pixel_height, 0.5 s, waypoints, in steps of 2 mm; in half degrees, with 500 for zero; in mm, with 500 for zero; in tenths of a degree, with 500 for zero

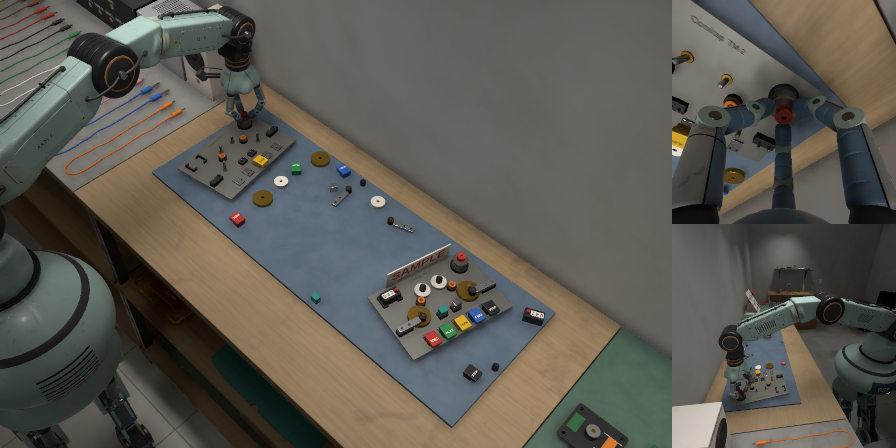R -211 1171 1325, 0 100 0, 51 -1 86, 22, tips 0 -19 146, 16 10 146, -17 9 146. Base. Camera 2085, 1 77 64, 100 -2 0

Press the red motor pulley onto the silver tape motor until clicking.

R242106466500500500502t500499500i501500500m499501500 B499500500
